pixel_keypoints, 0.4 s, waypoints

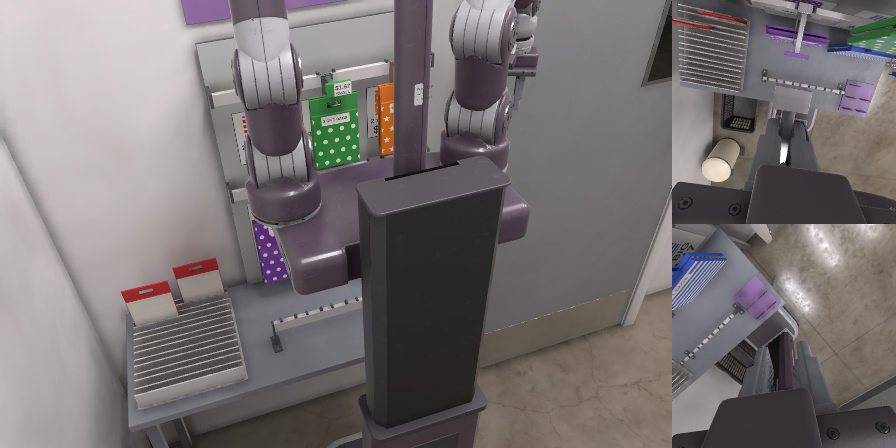R 390 -275 1254, 7 79 61, 97 8 -21, 26. L -140 -243 1171, 2 73 69, 95 -23 21, 12. Base. Camera 1184, -6 -79 -61

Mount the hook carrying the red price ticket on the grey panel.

R676241498659318499680319499 L427249498440326498427330499 B557503500
